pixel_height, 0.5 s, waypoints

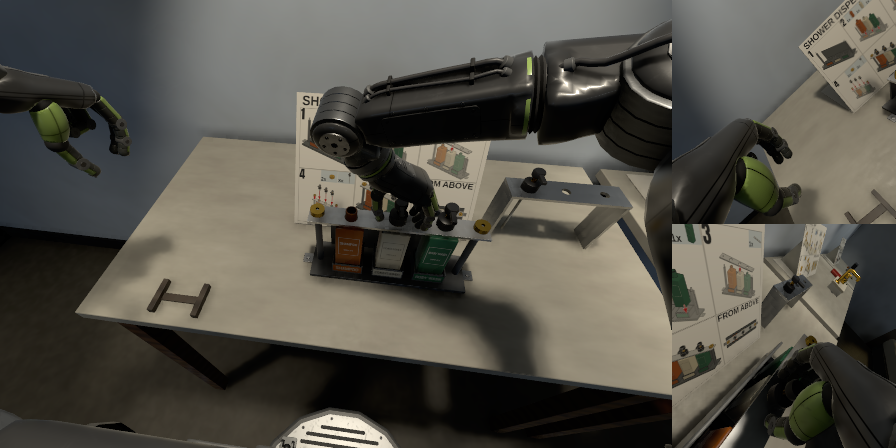R 111 392 352, 1 100 0, 100 -1 9, 47, tips 15 16 124, 22 78 126, 4 78 126, -13 78 122, -28 80 109. L -329 261 342, 1 100 0, -29 0 -96, 33, tips 15 -23 125, 23 -71 125, 7 -71 125, -10 -40 66, -21 -39 59. Base. Head 7 50. Camera 569, 0 77 64, 100 0 0

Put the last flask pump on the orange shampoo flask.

R401197215500500500499t500500501i500500500m500499500r500501500l500499500 L104156309500500500501t500500500r500500500l500500499 B500500500
